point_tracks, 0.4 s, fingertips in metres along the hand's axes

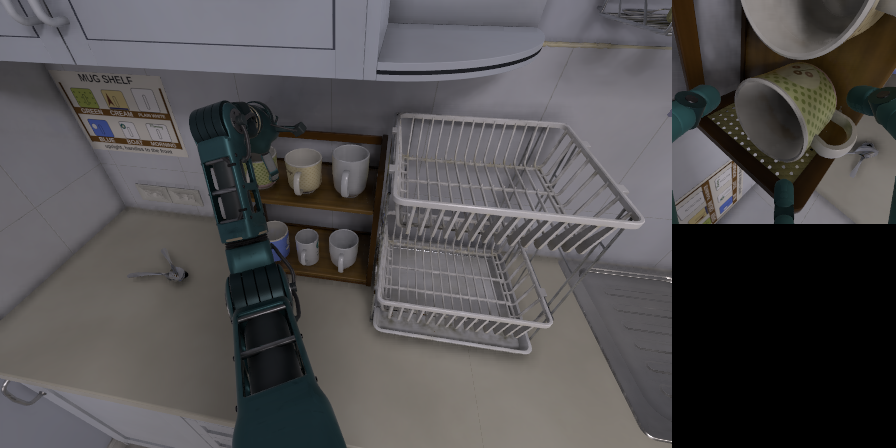R -179 -161 705, -14 20 97, -45 86 -24, 108, tips 0 -63 153, 53 31 152, -54 31 153. Base. Head -1 41. Camera 725, 0 -75 -66
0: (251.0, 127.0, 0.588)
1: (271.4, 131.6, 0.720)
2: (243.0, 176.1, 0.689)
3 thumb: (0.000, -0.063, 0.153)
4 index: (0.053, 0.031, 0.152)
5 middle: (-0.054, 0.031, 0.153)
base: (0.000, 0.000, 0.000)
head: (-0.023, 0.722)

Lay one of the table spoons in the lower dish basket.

0: (237.9, 140.7, 0.552)
1: (251.3, 147.0, 0.679)
2: (217.1, 173.2, 0.648)
3 thumb: (0.000, -0.051, 0.153)
4 index: (0.035, 0.021, 0.152)
5 middle: (-0.037, 0.021, 0.153)
